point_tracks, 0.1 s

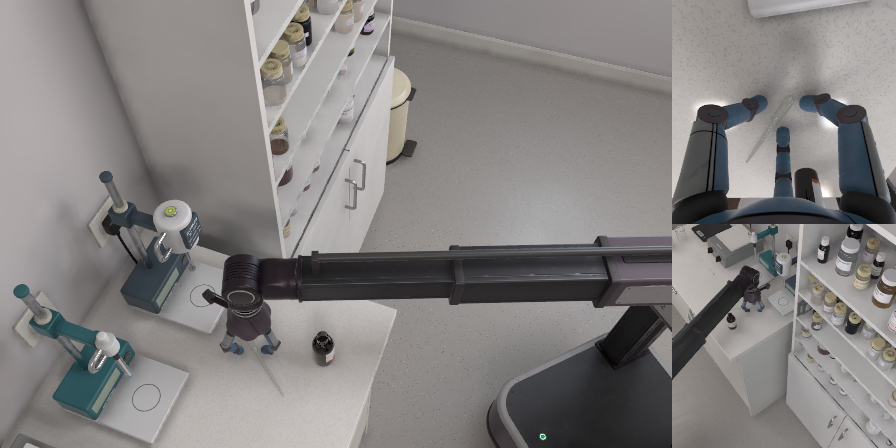R -172 243 1313, -3 59 81, 84 -43 34, 42, tips 0 -30 147, 25 14 146, -25 13 146. Camera 2139, -1 -57 -82
0: (247.2, 313.2, 1.216)
1: (238.3, 348.3, 1.303)
2: (265.0, 333.4, 1.324)
3: (0.000, -0.030, 0.147)
4: (0.025, 0.014, 0.146)
5: (-0.025, 0.013, 0.146)

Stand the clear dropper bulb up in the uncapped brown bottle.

0: (244.6, 314.3, 1.216)
1: (238.0, 348.9, 1.304)
2: (265.5, 332.9, 1.324)
3: (0.000, -0.031, 0.147)
4: (0.026, 0.015, 0.146)
5: (-0.026, 0.015, 0.147)
